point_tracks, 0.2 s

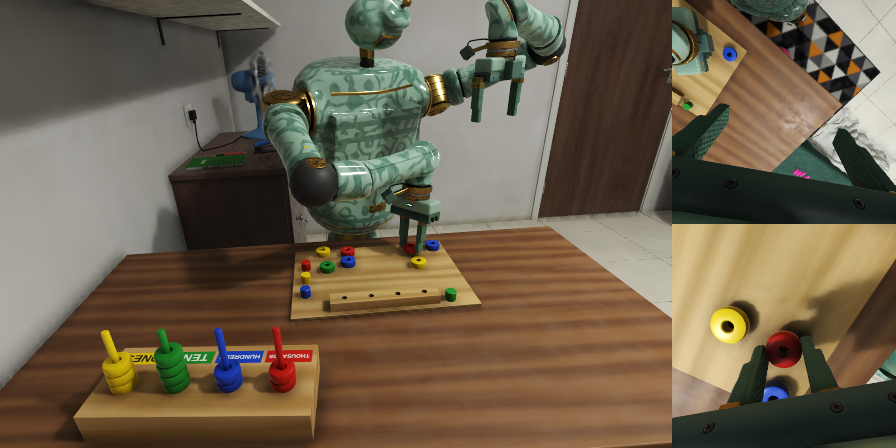R 186 51 930, -3 94 33, -69 -26 68, 35. L 370 -258 876, 6 91 42, 87 -25 42, 110. Camera 477, -5 -91 -42
0: (415.0, 196.7, 0.890)
1: (419.4, 246.9, 0.911)
2: (401.0, 240.3, 0.949)
10: (500.1, 56.2, 0.826)
11: (512.4, 109.1, 0.904)
12: (473.8, 116.0, 0.849)

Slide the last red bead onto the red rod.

0: (410.8, 190.9, 0.855)
1: (409.2, 241.1, 0.888)
2: (402.3, 238.7, 0.901)
10: (500.0, 56.1, 0.826)
11: (512.2, 109.0, 0.904)
12: (473.7, 115.9, 0.848)
